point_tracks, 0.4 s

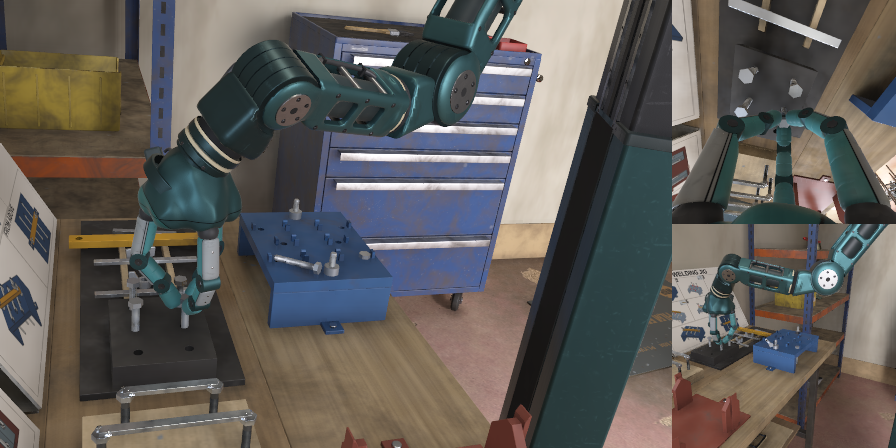R -157 76 708, -13 91 40, 99 8 15, 7, tips 0 -12 151, 10 6 151, -10 6 151. Base. Camera 442, 13 -91 -40
0: (190.6, 189.0, 0.661)
1: (172.0, 294.4, 0.706)
2: (198.2, 296.0, 0.711)
3: (0.000, -0.012, 0.151)
4: (0.010, 0.006, 0.151)
5: (-0.010, 0.006, 0.151)
base: (0.000, 0.000, 0.000)

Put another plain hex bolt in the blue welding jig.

0: (192.5, 156.8, 0.648)
1: (176.9, 266.4, 0.694)
2: (196.6, 268.0, 0.697)
3: (0.000, 0.002, 0.143)
4: (-0.009, -0.005, 0.138)
5: (0.009, -0.006, 0.138)
